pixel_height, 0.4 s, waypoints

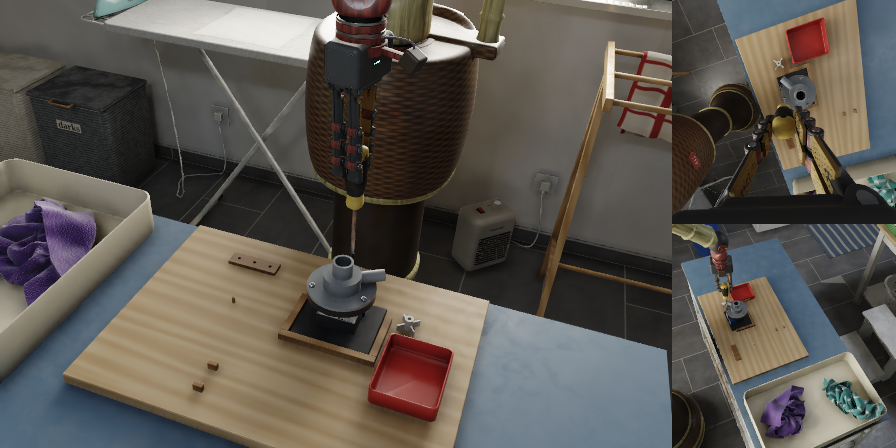R 48 463 794, 3 100 -3, -56 -1 -83, 31. Camera 759, 2 59 81, 100 -4 0

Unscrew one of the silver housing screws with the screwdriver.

R355159296500499500469
